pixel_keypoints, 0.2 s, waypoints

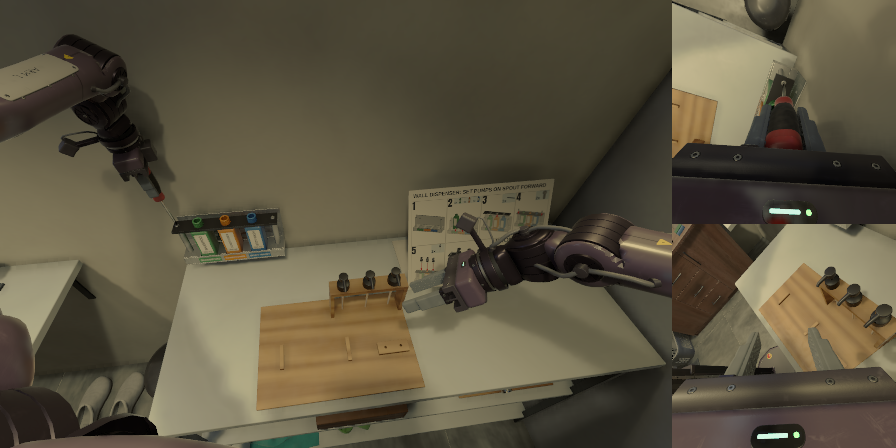R 144 131 562, -74 42 52, 40 -35 85, 56. L -429 -86 713, -2 62 78, -40 -72 57, 29. Base. Head 16 47. Camera 809, 0 -68 -73

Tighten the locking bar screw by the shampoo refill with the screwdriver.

R641573499 L288380498314441484319447512 B500500500
